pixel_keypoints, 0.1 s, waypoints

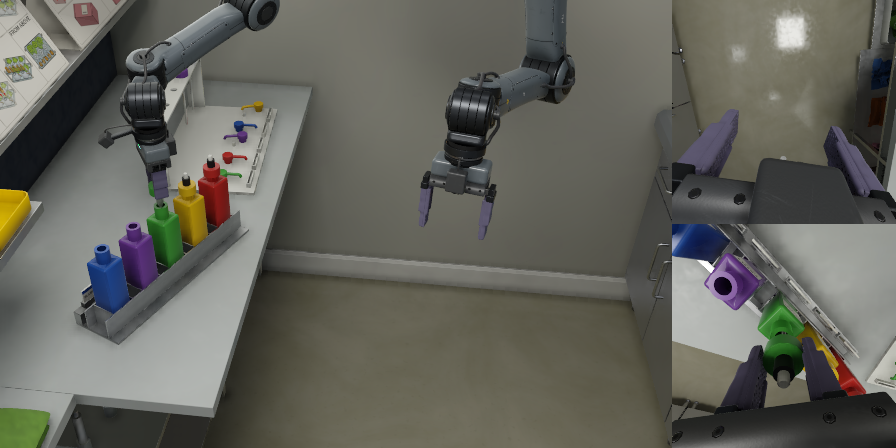R -377 -79 1672, -2 78 63, -43 -58 69, 39. L 205 0 1382, -7 89 46, -94 -21 27, 94. Base. Camera 1183, 1 -80 -60

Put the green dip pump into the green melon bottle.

R316385509324458516322450501 L625404500584488500647509500 B500500500
